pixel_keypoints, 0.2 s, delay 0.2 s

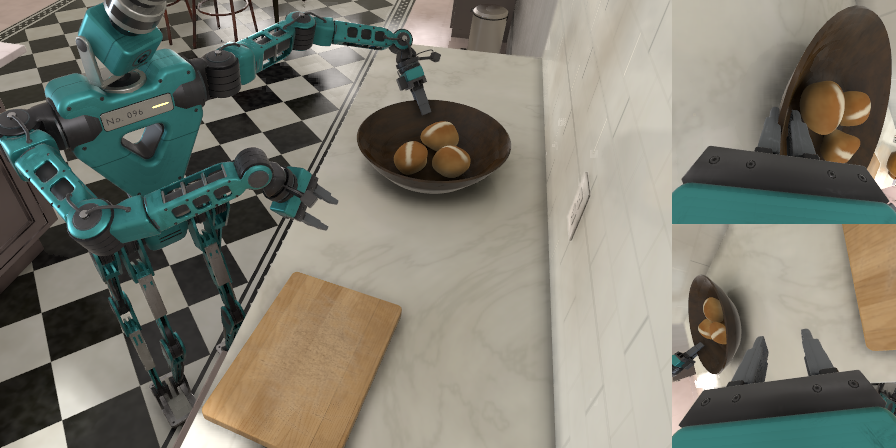R -23 -24 1101, 61 37 70, -36 92 -17, 48. L 262 -337 1550, 37 91 17, 5 17 -98, 15. Camera 866, 0 -74 -67

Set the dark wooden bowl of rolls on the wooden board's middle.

R450447499494460499482504499 L567290467578351466578351457
